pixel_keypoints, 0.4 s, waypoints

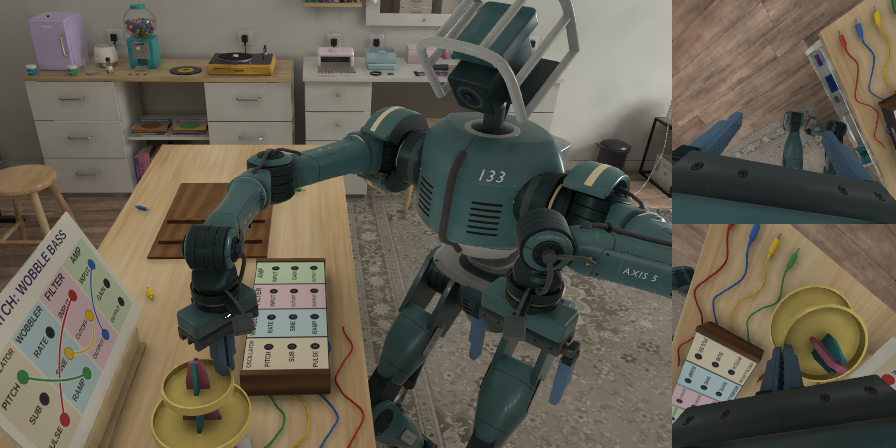R -171 215 878, -1 88 48, -67 35 -66, 3. L 245 201 785, -2 87 49, -73 -34 59, 110. Base. Camera 787, 2 -87 -49

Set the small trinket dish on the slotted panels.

R381611499398696505378715494 L692611500 B500500500
